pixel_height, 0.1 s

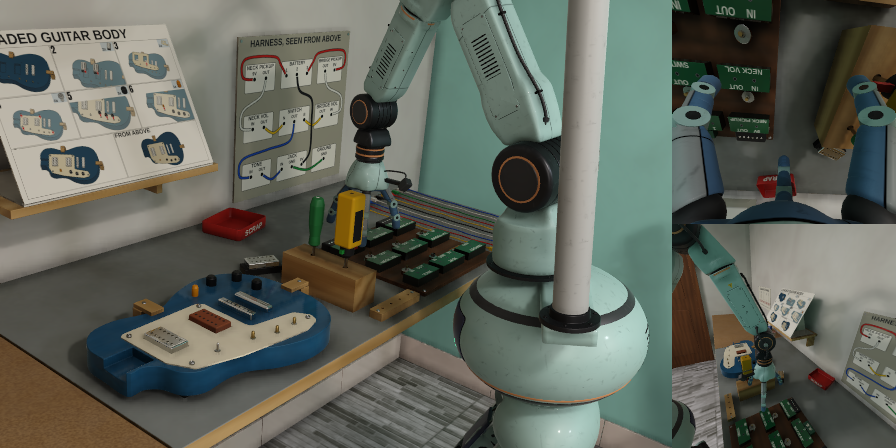R 100 561 1521, 0 100 0, -89 0 -45, 142, tips 0 -82 147, 71 41 146, -71 41 147. Base. Camera 626, 3 34 94, 100 -7 0

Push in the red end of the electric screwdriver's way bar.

R361227061500500500500t500501500i500500500m500500500 B500500500
